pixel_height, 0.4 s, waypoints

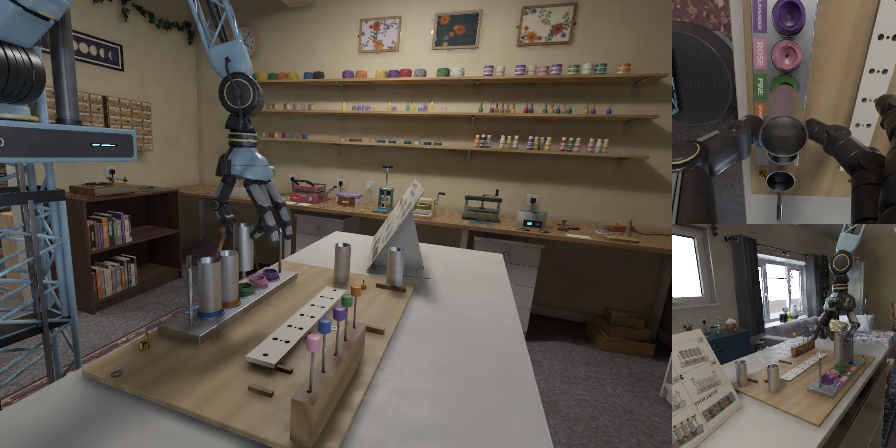R -195 183 773, 0 100 0, 93 0 -36, 37, tips 0 -32 175, 30 95 176, 0 29 178, -30 95 176. Base. Camera 369, 1 21 98, 100 -5 0

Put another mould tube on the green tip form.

R242240157500500499485t500514496i500500500m500478493r500500500 B500500500
